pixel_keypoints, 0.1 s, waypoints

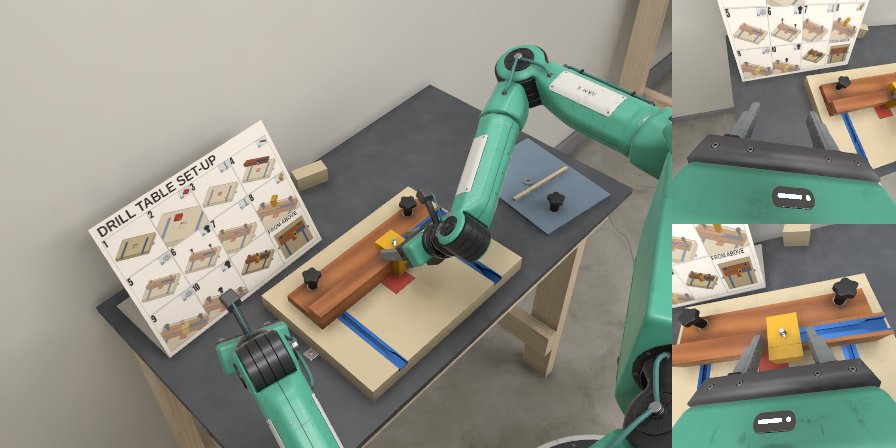R 128 42 1468, -48 9 87, 72 -53 45, 63. L -150 189 1216, -25 -2 97, 92 -31 23, 70. Base. Camera 2013, -7 -69 -72

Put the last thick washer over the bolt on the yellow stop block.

R598514494549537495577504495 L420686500 B500499500
